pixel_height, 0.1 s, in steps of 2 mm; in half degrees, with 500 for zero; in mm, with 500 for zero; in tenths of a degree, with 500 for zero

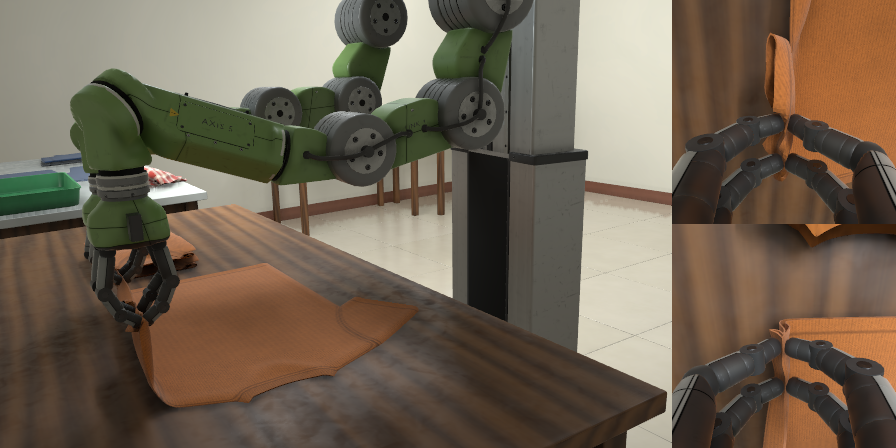R -398 327 1040, 0 100 0, 87 0 50, 1, tips 18 -9 145, 18 8 144, -18 9 145, -18 -8 145. L -263 281 730, -1 100 -1, 87 1 50, 0, tips 18 9 145, 18 -7 144, -18 -7 144, -18 8 144. Base. Camera 1156, -1 24 97, 100 5 0

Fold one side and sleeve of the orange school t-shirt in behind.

R123271415500500500499t500513494i500483492m500482491r500518491 L154302441501500499500t500488494i500518491m500517492r500483492 B500500500
